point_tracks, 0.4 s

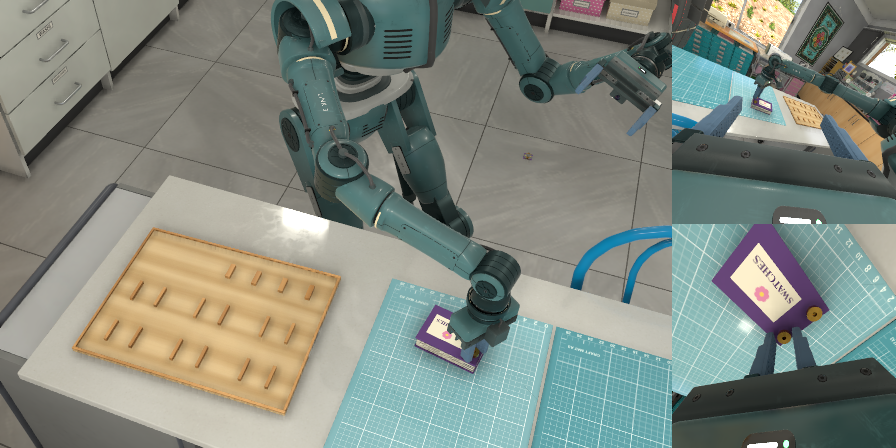R 241 219 1273, -1 67 74, 85 -38 36, 24. L 502 -215 1350, -66 60 -46, -73 -67 17, 110. Base. Camera 1136, 0 -67 -74
0: (485.1, 308.4, 1.184)
1: (463.8, 354.5, 1.265)
2: (483.5, 343.2, 1.281)
10: (637.3, 73.6, 1.405)
11: (579.4, 84.2, 1.360)
12: (635.0, 129.3, 1.339)
base: (0.000, 0.000, 0.000)

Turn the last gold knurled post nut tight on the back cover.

0: (485.1, 308.5, 1.184)
1: (467.3, 352.7, 1.268)
2: (480.1, 345.1, 1.279)
10: (637.3, 73.5, 1.404)
11: (579.4, 84.1, 1.360)
12: (635.0, 129.2, 1.339)
